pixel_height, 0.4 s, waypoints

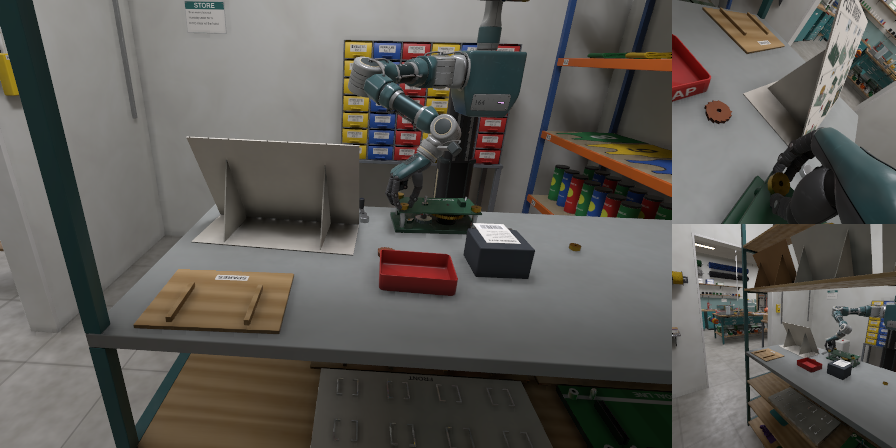R 197 373 1030, 1 100 -1, -99 1 -17, 18, tips 13 29 124, 24 62 125, 6 62 124, -10 40 59, -21 40 54. Base. Camera 455, 1 39 92, 100 -2 0

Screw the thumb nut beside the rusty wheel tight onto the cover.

R403203083501607500487t505509498i499497499m500497499r500501498l500501498 B500500500
